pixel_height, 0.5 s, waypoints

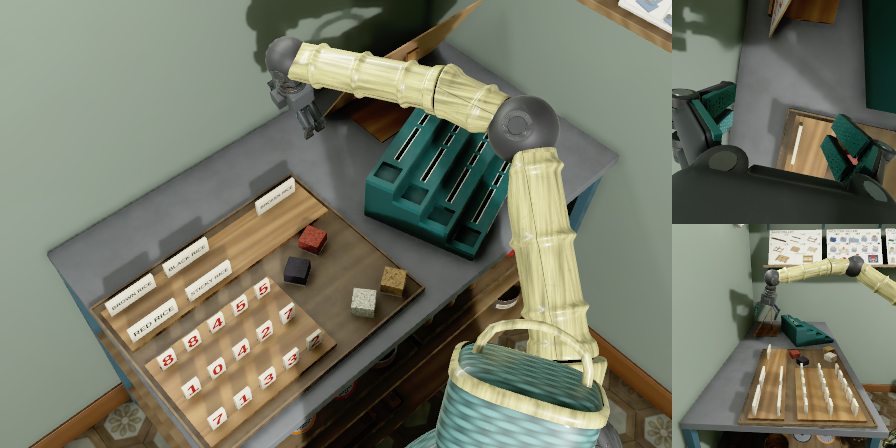R -89 1108 1159, 4 94 34, 58 26 -77, 112. Base. Camera 1337, 0 80 60, 100 0 0

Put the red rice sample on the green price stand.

R299172143481563521500 B500500500
